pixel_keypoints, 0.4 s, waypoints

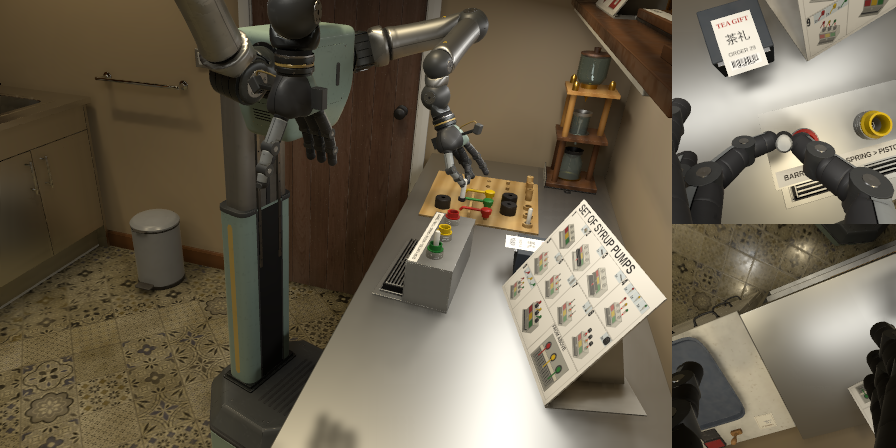R -67 -95 875, -4 89 45, 58 -35 74, 126, tips 0 -75 145, 23 74 147, 0 74 147, -23 74 147. L 342 -119 1448, 34 93 10, -66 32 -68, 8, tips 0 14 145, 23 -78 145, 0 -12 146, -23 -79 145. Base. Camera 1626, 3 -90 -44

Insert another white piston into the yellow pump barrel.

R457301499426431500484394500 L590383444601452443606449439t500493497i500500500m500513495r500500500 B500500500
